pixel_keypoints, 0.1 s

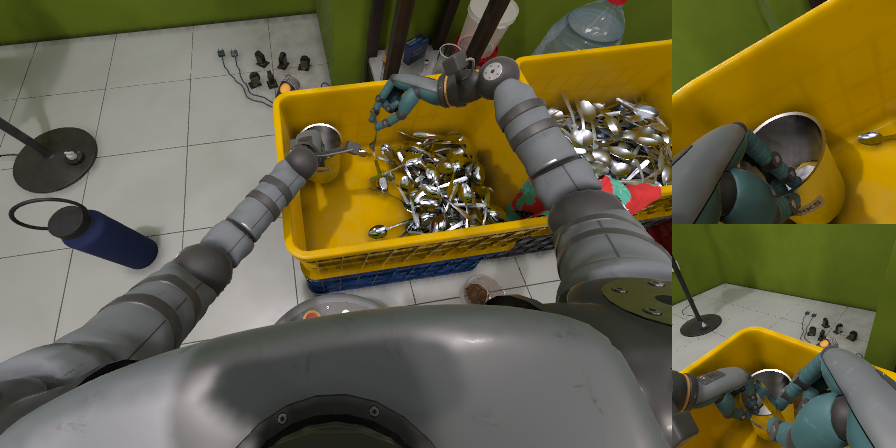R 86 -218 587, -61 53 59, -44 -84 31, 2, tips 15 34 124, 16 57 126, 7 44 69, -10 41 62, -21 40 56. L -40 -173 737, 16 22 96, 20 95 -25, 0, tips 15 -35 124, 24 -48 125, 6 -51 124, -11 -43 56, -22 -42 51. Camera 989, 0 -38 -93

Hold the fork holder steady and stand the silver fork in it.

R579268508533336507530328504t500503499i500497499m500500500r500500499l500500500 L473366500t500492497i499503499m500504498r500500500l500500500
